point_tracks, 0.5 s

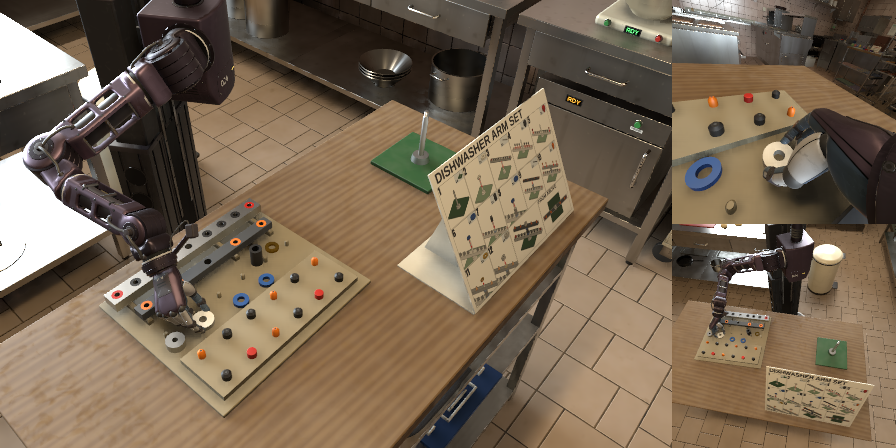R -252 179 1117, 49 64 59, 3 67 -74, 21, tips 15 15 105, 13 62 105, 5 36 57, -8 33 51, -18 33 46. Base. Camera 913, 1 -73 -68
0: (158.3, 281.3, 1.045)
1: (202.5, 309.7, 1.132)
2: (199.5, 327.0, 1.101)
3: (0.015, 0.015, 0.105)
4: (0.013, 0.062, 0.105)
5: (0.005, 0.036, 0.057)
6: (-0.008, 0.033, 0.051)
7: (-0.018, 0.033, 0.046)
base: (0.000, 0.000, 0.000)

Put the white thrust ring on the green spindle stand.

0: (157.4, 276.6, 1.038)
1: (201.7, 306.1, 1.124)
2: (198.8, 322.6, 1.094)
3: (0.012, 0.017, 0.105)
4: (0.014, 0.062, 0.105)
5: (0.005, 0.037, 0.058)
6: (-0.008, 0.034, 0.051)
7: (-0.018, 0.034, 0.047)
